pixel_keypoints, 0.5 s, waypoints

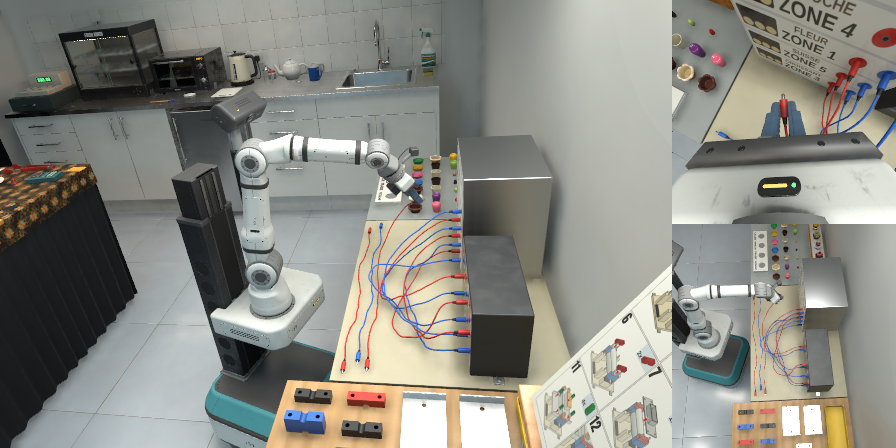R 259 -80 1546, 62 56 56, 35 43 -83, 11. Base. Camera 909, -11 -87 -49

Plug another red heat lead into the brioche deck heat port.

R575417463598457443599462447
